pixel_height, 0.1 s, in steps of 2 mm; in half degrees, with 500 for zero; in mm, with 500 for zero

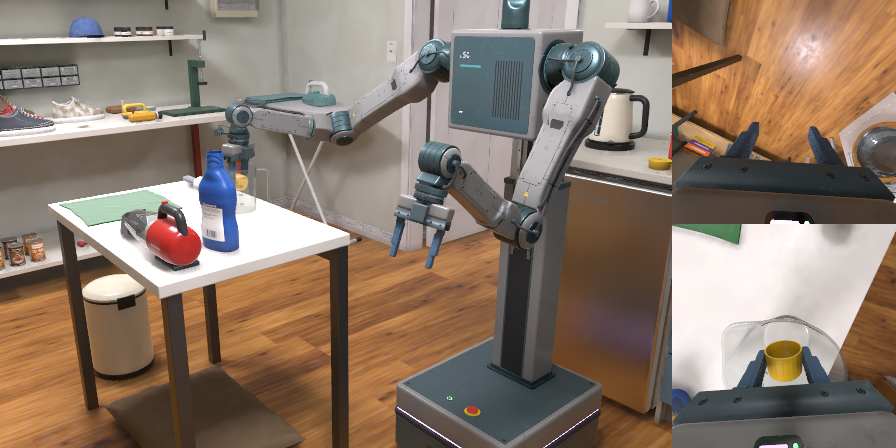R -316 489 1958, -7 100 0, 50 3 87, 48. L 153 476 1236, -28 94 -19, 87 16 -46, 70. Camera 1389, 0 31 95, 100 1 0

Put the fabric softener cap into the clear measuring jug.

R238186440501500500490 L411256457
